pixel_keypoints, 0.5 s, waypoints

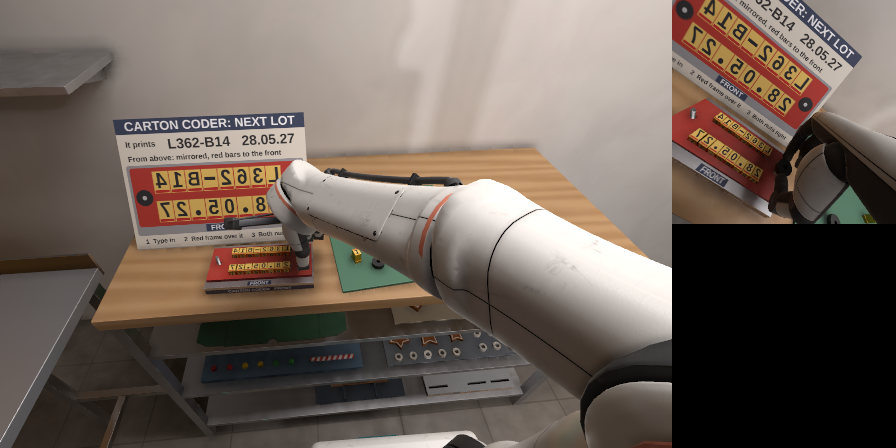R -72 62 723, 1 73 68, -8 -68 73, 12, tips 24 41 155, 25 88 157, 9 61 102, -14 58 91, -30 56 83. Base. Camera 593, 0 -73 -68

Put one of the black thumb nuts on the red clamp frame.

R462487514467552516467540509t500502499i500499500m500500501r500500501l501500500 B500500500
